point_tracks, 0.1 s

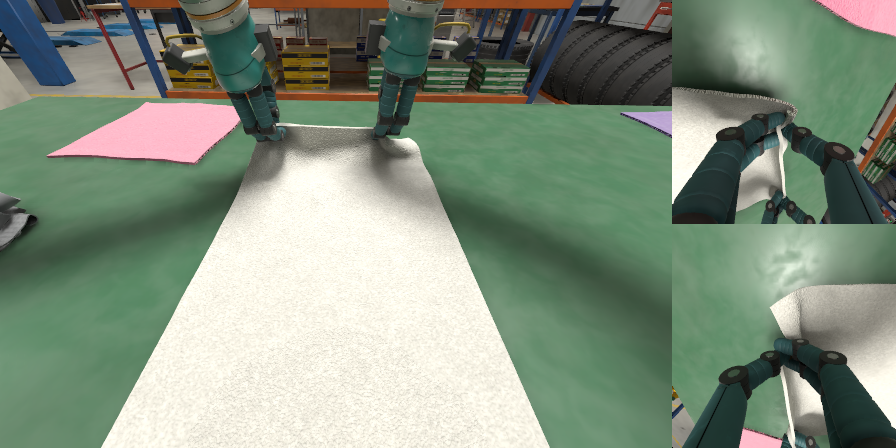R 74 -149 402, -7 60 80, 2 80 -60, 0, tips 0 -1 144, 12 -2 143, -12 6 147. L -95 -147 392, 13 41 90, 0 -91 41, 0, tips 0 5 145, 12 -7 148, -12 -9 143. Base. Head 0 43. Camera 1037, 0 -73 -68
0: (405.1, 36.5, 0.306)
1: (381.9, 123.5, 0.408)
2: (383.6, 131.0, 0.396)
3: (0.000, -0.001, 0.144)
4: (0.012, -0.002, 0.143)
5: (-0.012, 0.006, 0.147)
10: (234.1, 43.8, 0.283)
11: (273.1, 120.8, 0.396)
12: (271.8, 130.8, 0.388)
13: (0.000, 0.005, 0.145)
14: (0.012, -0.007, 0.148)
15: (-0.012, -0.009, 0.143)
base: (0.000, 0.000, 0.000)
head: (0.000, 0.749)

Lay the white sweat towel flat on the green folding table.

0: (411.4, 33.5, 0.290)
1: (383.1, 120.5, 0.396)
2: (384.7, 129.0, 0.386)
3: (0.000, 0.020, 0.132)
4: (0.012, -0.011, 0.138)
5: (-0.012, -0.012, 0.138)
10: (233.5, 38.1, 0.279)
11: (272.3, 119.2, 0.391)
12: (270.8, 129.1, 0.382)
13: (0.000, -0.016, 0.132)
14: (0.012, 0.014, 0.137)
15: (-0.012, 0.001, 0.139)
